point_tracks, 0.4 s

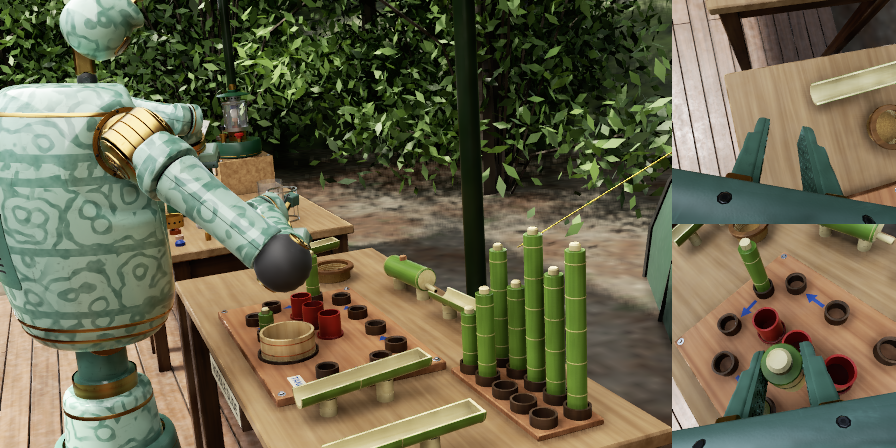R -86 86 1752, 24 49 84, 96 -2 -26, 31. L -338 -97 2127, 12 73 67, 99 -6 -11, 28. Base. Camera 660, -8 -97 -23
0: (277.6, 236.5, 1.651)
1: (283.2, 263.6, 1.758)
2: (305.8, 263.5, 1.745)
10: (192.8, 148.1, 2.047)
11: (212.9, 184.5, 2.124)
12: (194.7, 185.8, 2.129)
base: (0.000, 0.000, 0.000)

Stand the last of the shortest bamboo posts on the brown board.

0: (253.6, 244.0, 1.734)
1: (255.4, 270.3, 1.838)
2: (264.5, 269.5, 1.838)
